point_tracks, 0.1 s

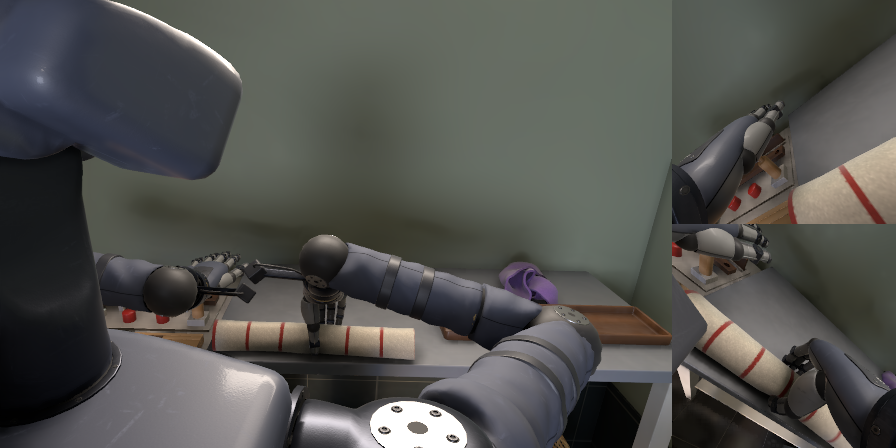R -38 201 755, -2 94 33, -3 -33 94, 41, tips 15 17 125, 21 73 126, 4 73 126, -12 73 122, -28 74 109. L -219 154 826, 0 68 73, -4 73 -68, 30, tips 56 -104 74, 27 -144 97, 4 -153 102, -17 -145 97, -40 -123 85. Base. Camera 1320, 2 -94 -33
0: (314.1, 274.9, 0.715)
1: (313.5, 346.4, 0.726)
2: (314.0, 326.5, 0.784)
3: (0.015, 0.017, 0.125)
4: (0.021, 0.073, 0.126)
5: (0.004, 0.073, 0.126)
6: (-0.012, 0.073, 0.122)
7: (-0.028, 0.074, 0.109)
10: (209.0, 264.4, 0.738)
11: (219.3, 313.4, 0.809)
12: (225.0, 291.5, 0.843)
13: (0.056, -0.104, 0.074)
14: (0.027, -0.144, 0.097)
15: (0.004, -0.153, 0.102)
16: (-0.017, -0.145, 0.097)
17: (-0.040, -0.123, 0.085)
base: (0.000, 0.000, 0.000)

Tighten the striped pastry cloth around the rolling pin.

0: (314.0, 275.0, 0.715)
1: (313.6, 343.6, 0.734)
2: (313.9, 329.0, 0.776)
3: (0.015, 0.024, 0.125)
4: (0.021, 0.070, 0.125)
5: (0.004, 0.070, 0.125)
6: (-0.012, 0.068, 0.122)
7: (-0.028, 0.069, 0.109)
10: (209.0, 264.4, 0.738)
11: (219.3, 313.5, 0.809)
12: (225.0, 291.4, 0.843)
13: (0.056, -0.104, 0.075)
17: (-0.040, -0.122, 0.085)
